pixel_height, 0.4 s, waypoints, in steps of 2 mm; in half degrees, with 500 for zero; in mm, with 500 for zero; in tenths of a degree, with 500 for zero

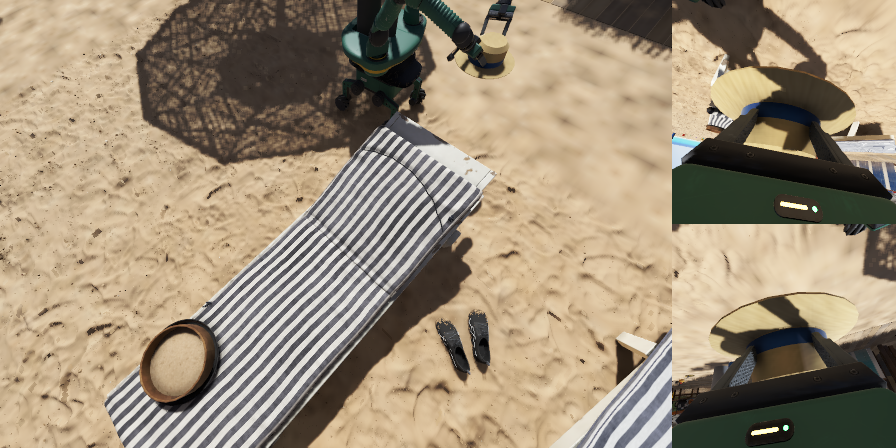R 656 872 1229, 64 68 36, -50 1 87, 93. L 749 871 1344, -23 67 -70, 95 0 -32, 87. Base. Camera 1532, -6 93 36, 100 7 0

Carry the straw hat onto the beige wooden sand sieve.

R476055330502498499496 L488041330499501500497 B483502500
